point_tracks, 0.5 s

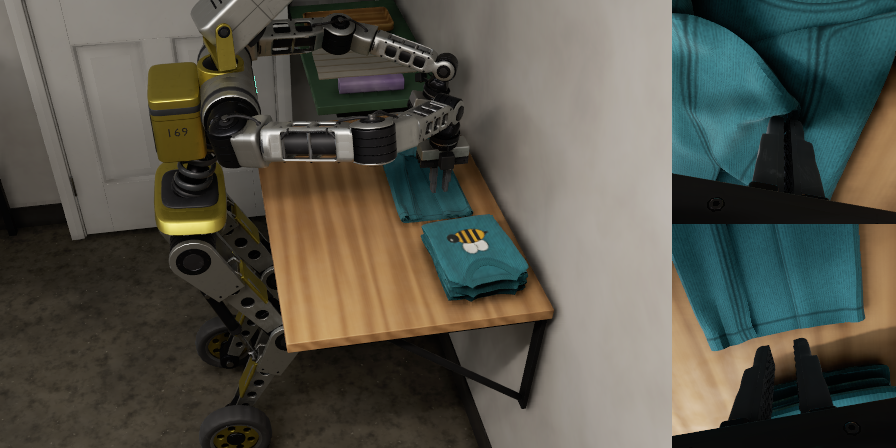R 243 -89 1841, 0 78 63, 99 -11 13, 18. L 225 -240 2122, -27 78 57, 95 11 30, 3. Base. Camera 1186, 0 -78 -63
0: (442.4, 142.2, 1.765)
1: (430.4, 185.9, 1.838)
2: (445.9, 184.3, 1.843)
10: (432.7, 96.3, 2.054)
11: (421.6, 135.3, 2.126)
12: (413.9, 134.1, 2.119)
base: (0.000, 0.000, 0.000)

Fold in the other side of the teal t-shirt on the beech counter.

10: (432.5, 96.4, 2.054)
11: (423.6, 135.7, 2.127)
12: (411.8, 133.9, 2.117)
